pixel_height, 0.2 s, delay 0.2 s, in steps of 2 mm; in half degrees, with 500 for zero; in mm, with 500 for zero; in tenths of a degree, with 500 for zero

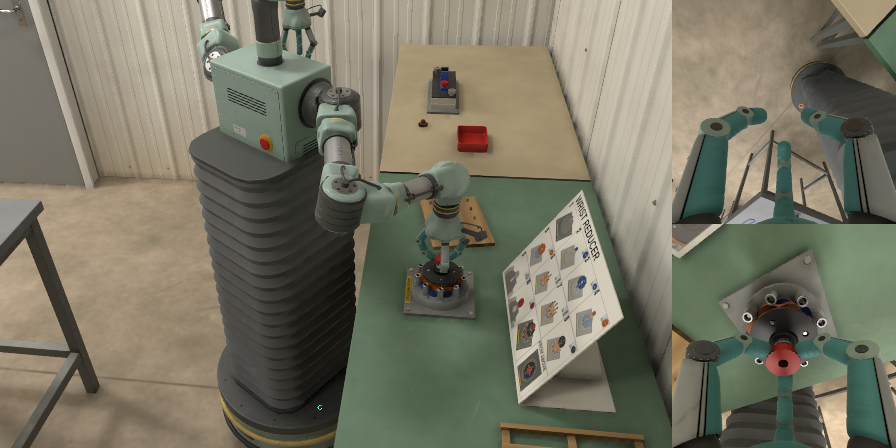R 218 1001 1212, 0 100 0, -90 0 -44, 32, tips 0 -25 133, 20 11 133, -20 13 133. L -144 769 1980, 0 100 0, 87 0 -50, 45, tips 0 31 147, 27 -15 147, -27 -15 147. Base. Camera 1965, -2 59 81, 100 4 0

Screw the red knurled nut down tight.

R441261481500435499512t500495500i507504500m495502500 L298053598500500500499t500500500i500500500m500501500
